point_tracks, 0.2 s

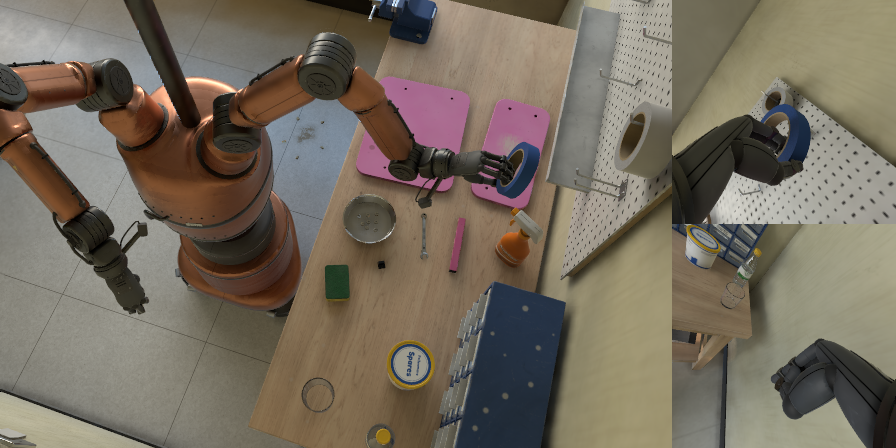R -412 164 1238, 1 38 92, 44 83 -35, 0, tips 18 37 67, 14 40 105, 5 36 63, -8 34 56. L 346 -87 1178, 92 39 8, -21 30 93, 10, tips 13 -25 105, 17 -49 105, 4 -47 105, -11 -51 102. Camera 1519, -1 -39 -92
0: (124.1, 283.4, 1.128)
1: (142.3, 295.3, 1.242)
2: (145.3, 303.4, 1.235)
3: (0.018, 0.037, 0.067)
4: (0.014, 0.040, 0.105)
5: (0.005, 0.036, 0.063)
6: (-0.008, 0.034, 0.056)
10: (451.1, 157.3, 1.168)
11: (500.4, 183.2, 1.192)
12: (507.6, 177.8, 1.164)
13: (0.013, -0.025, 0.105)
14: (0.017, -0.049, 0.105)
15: (0.004, -0.047, 0.105)
16: (-0.011, -0.051, 0.102)

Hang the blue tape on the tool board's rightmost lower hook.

0: (124.1, 283.4, 1.128)
1: (142.2, 295.3, 1.242)
2: (145.3, 303.4, 1.235)
3: (0.018, 0.038, 0.068)
4: (0.014, 0.041, 0.105)
5: (0.005, 0.036, 0.062)
6: (-0.008, 0.033, 0.056)
10: (455.7, 150.5, 1.165)
11: (510.8, 171.7, 1.168)
12: (514.4, 167.3, 1.149)
13: (0.012, -0.050, 0.094)
14: (0.017, -0.033, 0.098)
15: (0.004, -0.039, 0.102)
16: (-0.010, -0.047, 0.101)
